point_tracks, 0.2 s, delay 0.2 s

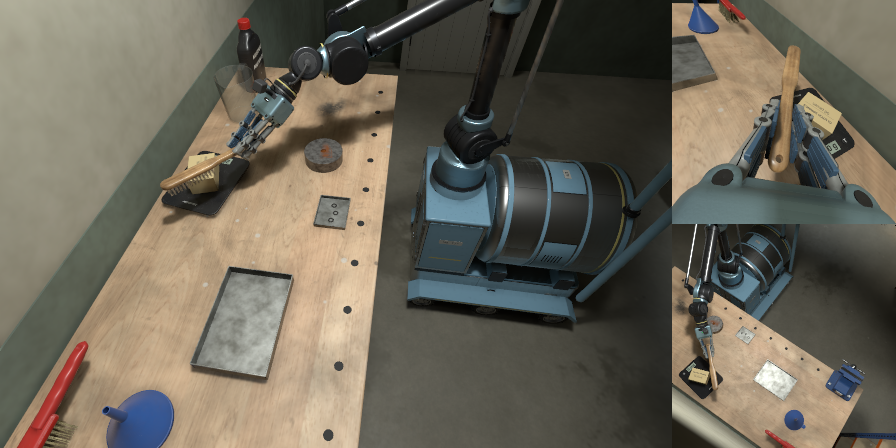R -236 -193 906, -64 76 12, -62 -60 50, 20. Camera 735, -2 -61 -79
0: (270.0, 107.3, 0.892)
1: (244.4, 149.6, 0.896)
2: (236.5, 141.6, 0.916)

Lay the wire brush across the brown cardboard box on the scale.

0: (264.0, 103.7, 0.938)
1: (234.8, 139.3, 0.954)
2: (232.1, 135.2, 0.965)
